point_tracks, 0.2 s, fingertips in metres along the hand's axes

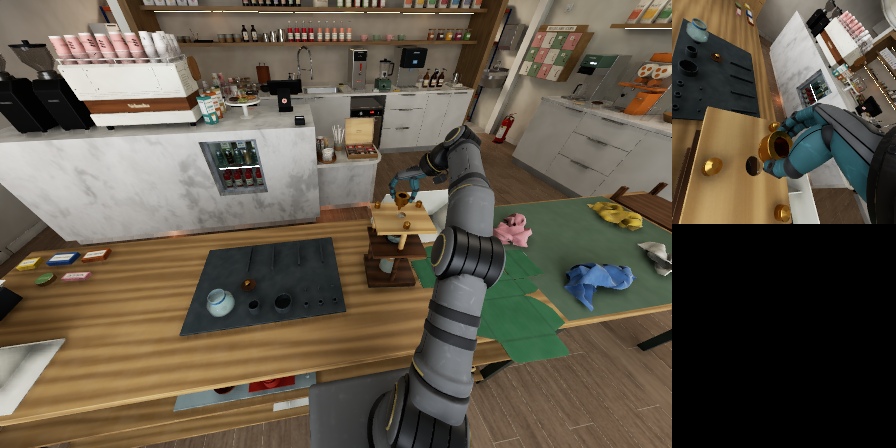R 205 -84 695, 0 75 66, -82 -38 43, 37, tips 11 13 104, 20 62 105, 5 63 105. Base. Head -9 41. Camera 1571, 0 -75 -66
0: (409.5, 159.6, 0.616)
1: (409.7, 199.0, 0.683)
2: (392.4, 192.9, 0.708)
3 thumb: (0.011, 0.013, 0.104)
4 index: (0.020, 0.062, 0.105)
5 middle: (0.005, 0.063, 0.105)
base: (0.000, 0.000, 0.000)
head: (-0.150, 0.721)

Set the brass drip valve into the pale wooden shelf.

0: (413.0, 164.2, 0.629)
1: (410.5, 201.5, 0.699)
2: (397.8, 196.9, 0.718)
3 thumb: (0.014, 0.034, 0.100)
4 index: (0.019, 0.053, 0.103)
5 middle: (0.006, 0.053, 0.103)
head: (-0.148, 0.721)
